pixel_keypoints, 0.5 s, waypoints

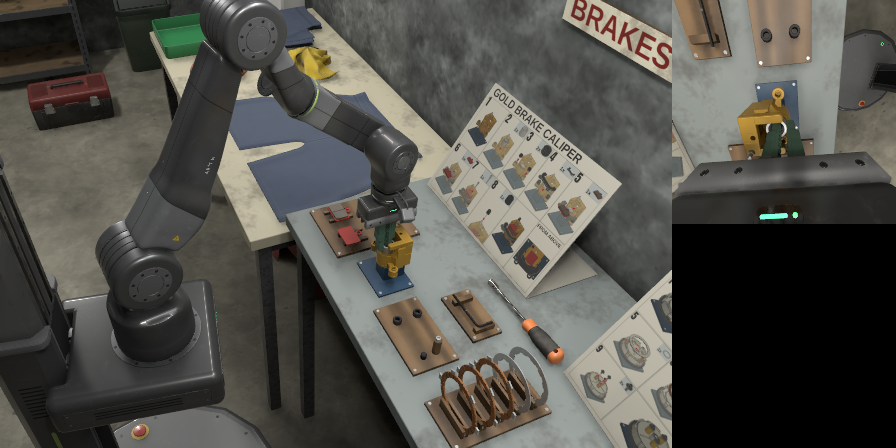R 98 39 1279, -2 75 66, -92 24 -31, 7. Base. Camera 970, 2 -75 -66

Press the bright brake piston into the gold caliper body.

R551463504555527506536534502
